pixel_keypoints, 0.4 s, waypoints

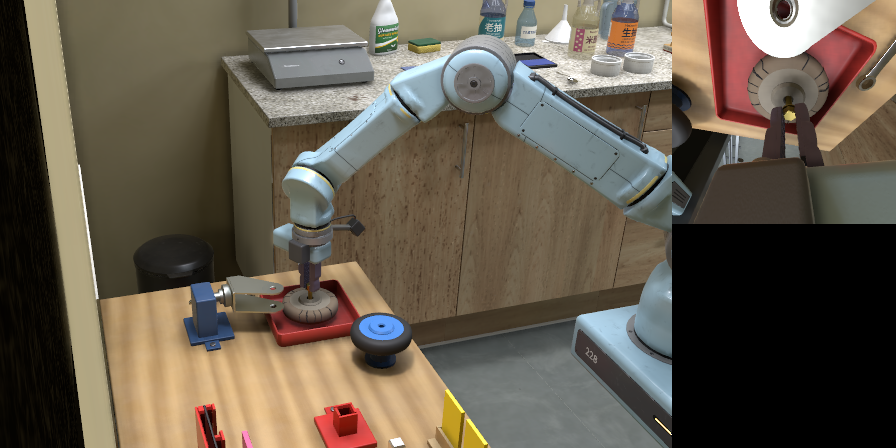R -42 103 1423, -2 90 45, -75 -31 59, 12. Base. Camera 795, 2 -89 -45

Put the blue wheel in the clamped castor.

R476495500489596493462577507
